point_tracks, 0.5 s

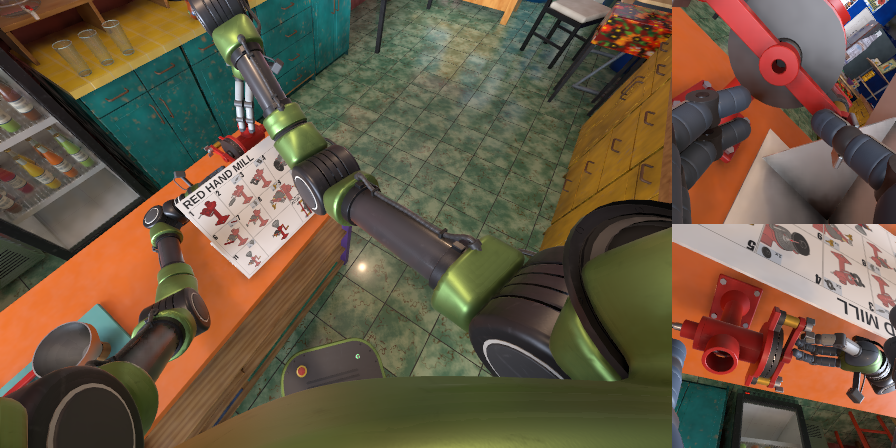R -206 -294 670, -6 59 81, -12 80 -59, 126, tips 0 -75 146, 12 74 147, -12 74 147. L -342 -168 822, 49 -70 52, 69 -5 -72, 39, tips 0 27 145, 12 -29 146, -12 -29 147. Base. Camera 782, 0 -50 -87
0: (244.7, 56.7, 0.573)
1: (262.9, 94.0, 0.713)
2: (245.6, 124.7, 0.626)
3: (0.000, -0.075, 0.146)
4: (0.012, 0.074, 0.147)
5: (-0.012, 0.074, 0.147)
10: (197.3, 194.1, 0.760)
11: (230.1, 167.6, 0.801)
12: (222.9, 171.4, 0.844)
13: (0.000, 0.027, 0.145)
14: (0.012, -0.029, 0.146)
15: (-0.012, -0.029, 0.147)
base: (0.000, 0.000, 0.000)

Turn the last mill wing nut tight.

0: (245.3, 56.7, 0.572)
1: (263.3, 94.0, 0.712)
2: (246.1, 124.8, 0.625)
10: (207.4, 201.4, 0.756)
11: (240.1, 174.1, 0.795)
12: (231.8, 177.9, 0.841)
13: (0.000, 0.031, 0.146)
14: (0.012, -0.030, 0.146)
